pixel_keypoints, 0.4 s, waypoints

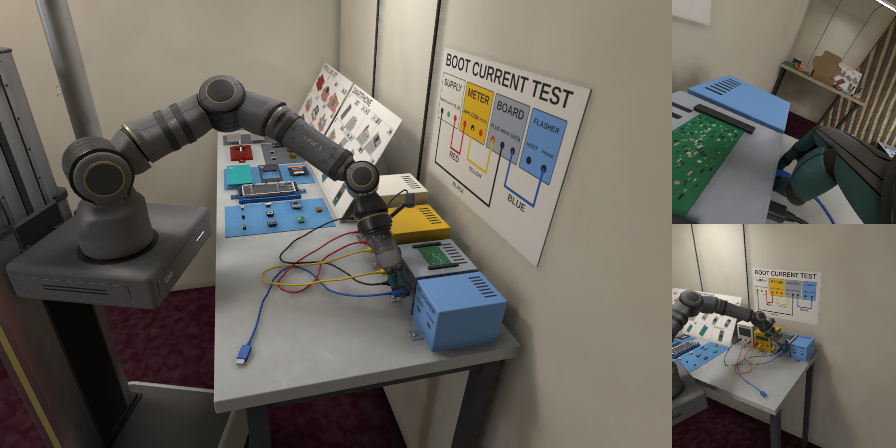R 123 121 788, 33 83 44, 0 47 -88, 3, tips 10 28 103, 13 50 106, 6 38 52. Base. Camera 541, 2 -87 -49

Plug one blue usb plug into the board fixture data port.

R546518496563591496564599502t511534481i508465477m500501499 B500500500
